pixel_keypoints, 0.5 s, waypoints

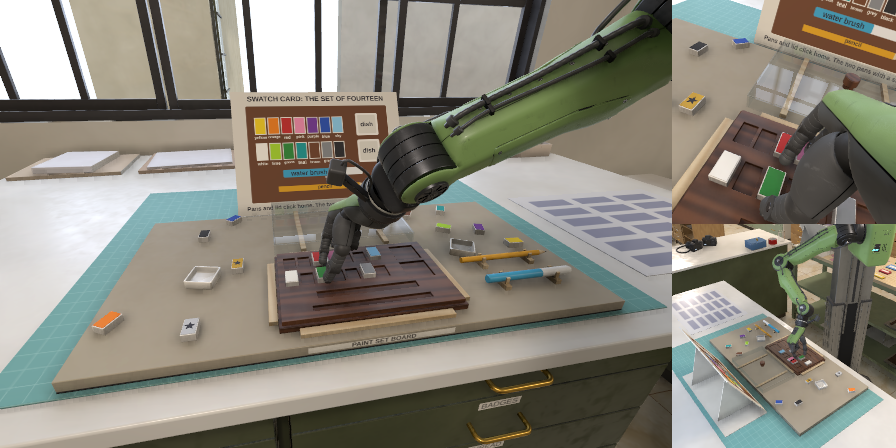R -14 63 510, -34 89 31, -20 -39 90, 22, tips 16 21 125, 16 71 125, 7 45 63, -10 43 56. Camera 337, 1 -90 -44

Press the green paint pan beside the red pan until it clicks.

R524457460492578443488560441t499500500i500500501m500498509r500498506
